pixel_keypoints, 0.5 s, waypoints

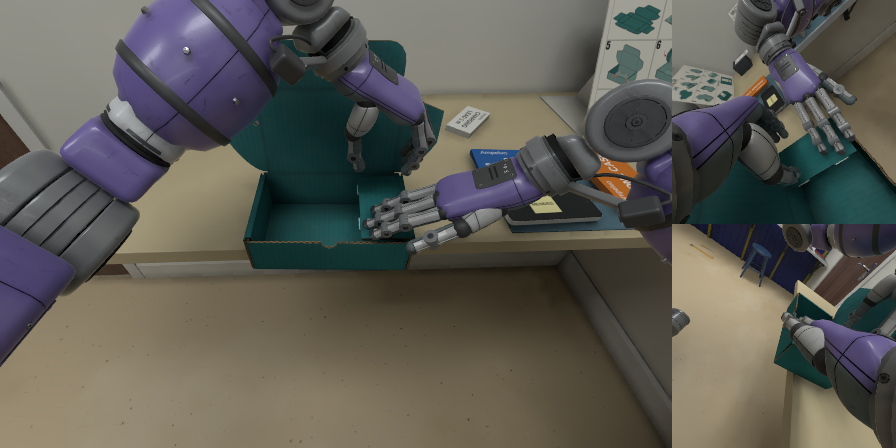R 146 35 432, -8 67 74, -99 -14 3, 30, tips 56 104 74, 27 145 95, 5 154 102, -18 145 97. L 62 -80 432, -1 63 78, -100 -2 1, 47, tips 15 -17 124, 21 -78 125, 4 -80 125, -12 -79 121. Base. Head 0 47. Camera 1144, 0 -68 -73

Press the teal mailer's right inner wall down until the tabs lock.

R644434502625541502591534502t500501500i500499501m499499501r500499501 L585330579542442565593443564t500501500i500500500m500501500r500501500 B500500500
